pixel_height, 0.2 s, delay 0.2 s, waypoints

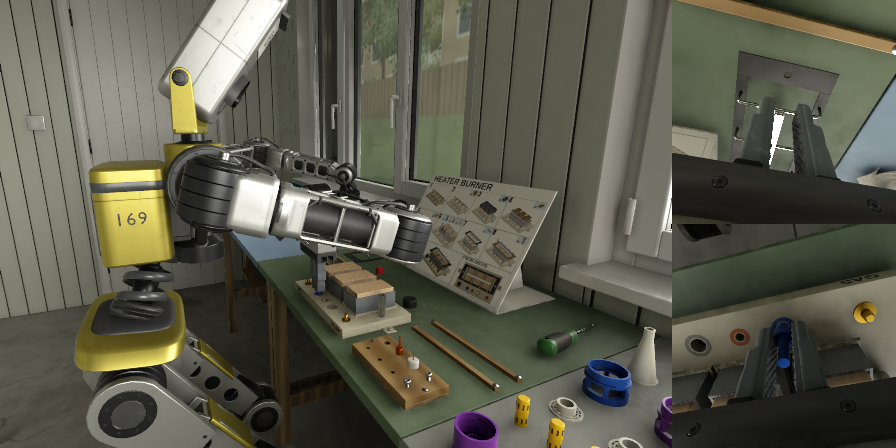R -44 355 863, 1 100 0, -42 0 91, 15. L 58 334 1191, 14 99 6, -42 1 91, 17. Base. Camera 398, 0 23 97, 100 1 0

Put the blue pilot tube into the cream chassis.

R318286039500500501496 L354238064 B500500500
